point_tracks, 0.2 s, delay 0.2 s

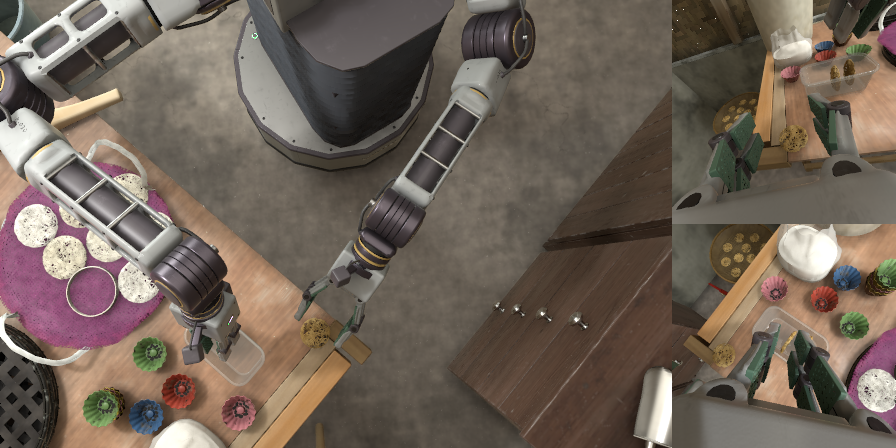R -193 192 902, -1 55 83, -92 -33 21, 22. L -21 169 953, -50 78 39, -83 -56 6, 70. Camera 1061, 0 -10 -99
0: (204.7, 308.3, 0.802)
1: (229.7, 343.7, 0.897)
2: (207.3, 334.3, 0.906)
10: (358.5, 268.9, 0.906)
11: (301.9, 305.3, 0.955)
12: (344.5, 334.6, 0.950)

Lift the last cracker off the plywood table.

0: (180.9, 311.4, 0.782)
1: (228.9, 336.9, 0.878)
2: (206.5, 332.2, 0.892)
10: (354.2, 275.6, 0.918)
11: (298.5, 311.2, 0.967)
12: (340.6, 340.2, 0.962)
